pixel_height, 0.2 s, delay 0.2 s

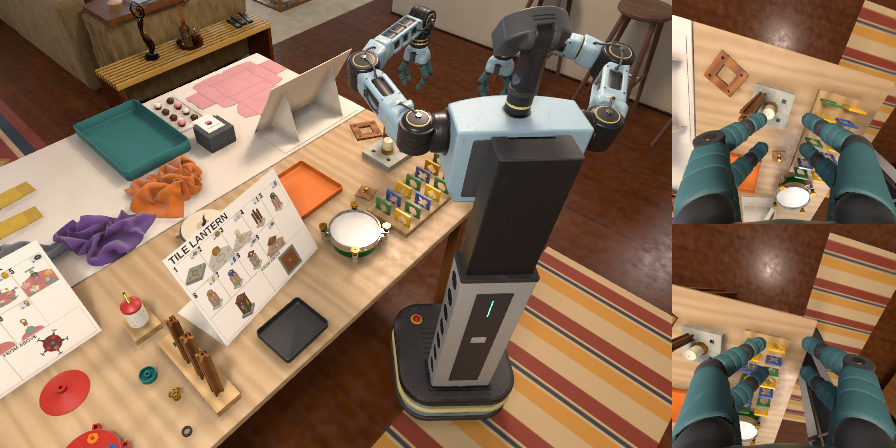R 516 856 1411, 0 100 0, 87 0 -50, 36, tips 19 -26 131, 19 26 131, -19 26 131, -19 -26 131. L 261 855 1492, -1 100 0, 87 1 -50, 35, tips 19 26 131, 19 -26 131, -19 -26 131, -19 26 131. Base. Camera 1157, -1 72 69, 100 1 0

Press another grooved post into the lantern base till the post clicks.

R492093302500500500501t500500500i500500500m500499500r500500500 L413081302500500500499t500500500i500500500m500500500r500500500 B491527536
